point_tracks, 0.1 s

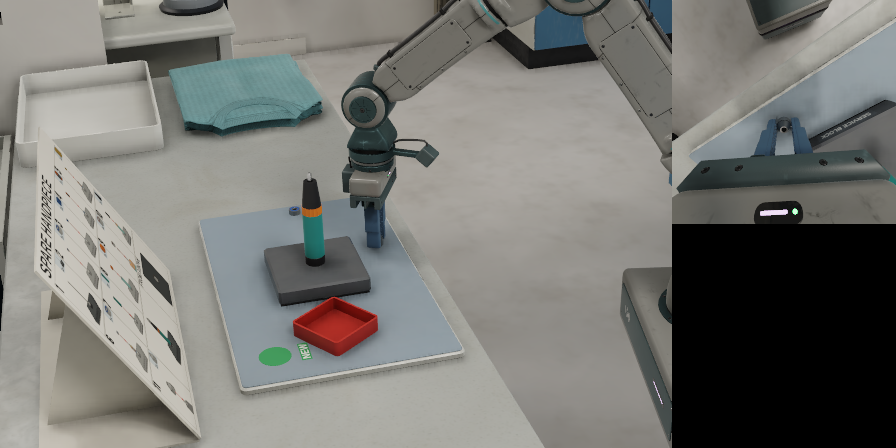R 62 17 1731, 6 88 46, -26 46 -85, 21. Base. Camera 852, -5 -88 -47
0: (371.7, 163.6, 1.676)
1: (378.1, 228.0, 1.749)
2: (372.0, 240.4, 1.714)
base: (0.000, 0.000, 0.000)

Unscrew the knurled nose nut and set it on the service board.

0: (371.7, 163.7, 1.676)
1: (379.0, 226.3, 1.754)
2: (371.1, 242.4, 1.709)
